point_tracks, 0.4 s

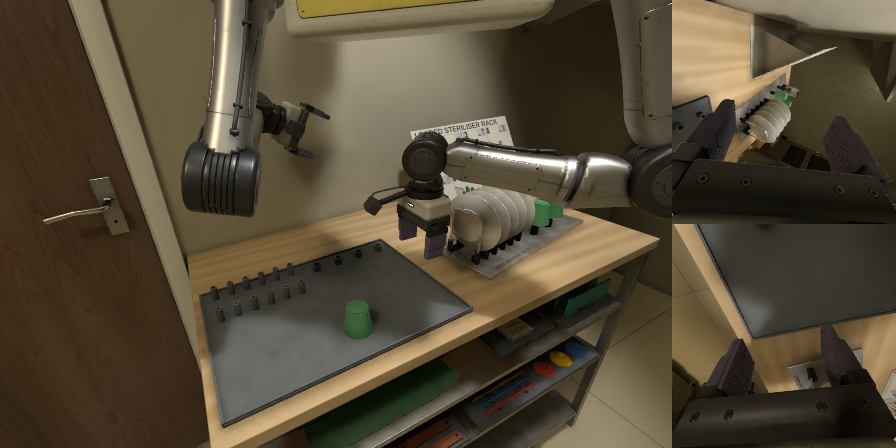R 168 35 644, 6 89 45, -40 -39 83, 72. L -54 -230 836, 78 15 61, 39 -88 -29, 94. Base. Camera 474, -6 -89 -45
0: (423.1, 183.6, 0.590)
1: (434.5, 251.5, 0.606)
2: (405.8, 231.1, 0.682)
10: (272.4, 118.0, 0.763)
11: (322.5, 112.5, 0.820)
12: (306.2, 154.7, 0.853)
base: (0.000, 0.000, 0.000)

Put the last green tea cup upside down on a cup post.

0: (380.5, 215.2, 0.560)
1: (393.8, 285.9, 0.575)
2: (368.6, 260.7, 0.651)
10: (272.4, 118.0, 0.763)
11: (322.4, 112.4, 0.820)
12: (306.2, 154.6, 0.853)
